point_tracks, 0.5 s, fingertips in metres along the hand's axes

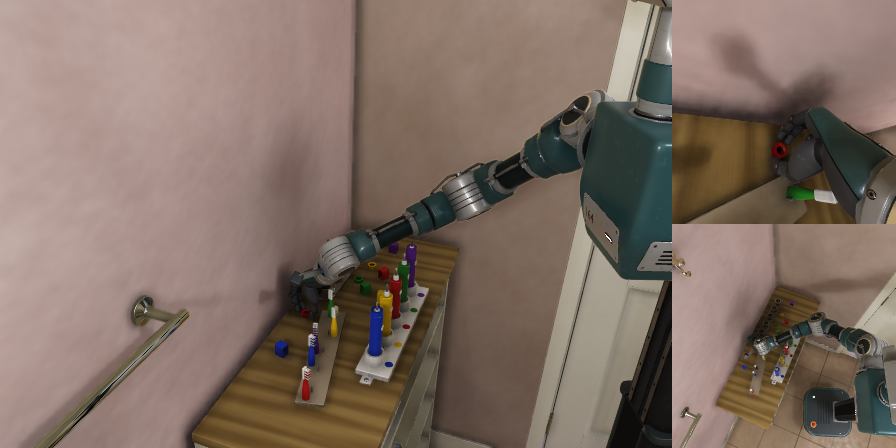R -73 210 1390, -1 89 46, -63 -37 69, 29, tips 15 25 124, 24 69 125, 6 69 126, -10 40 66, -21 39 60. Base. Camera 1703, 1 -89 -46
0: (304.5, 267.4, 1.334)
1: (311.2, 314.2, 1.373)
2: (299.2, 304.7, 1.407)
3 thumb: (0.015, 0.025, 0.124)
4 index: (0.024, 0.069, 0.125)
5 middle: (0.006, 0.069, 0.126)
6 ring: (-0.010, 0.040, 0.066)
7 little: (-0.021, 0.039, 0.060)
base: (0.000, 0.000, 0.000)

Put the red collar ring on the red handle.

0: (304.5, 267.5, 1.334)
1: (310.3, 313.5, 1.375)
2: (300.2, 305.5, 1.404)
3 thumb: (0.015, 0.029, 0.124)
4 index: (0.024, 0.065, 0.125)
5 middle: (0.006, 0.065, 0.125)
6 ring: (-0.009, 0.040, 0.066)
7 little: (-0.021, 0.039, 0.059)
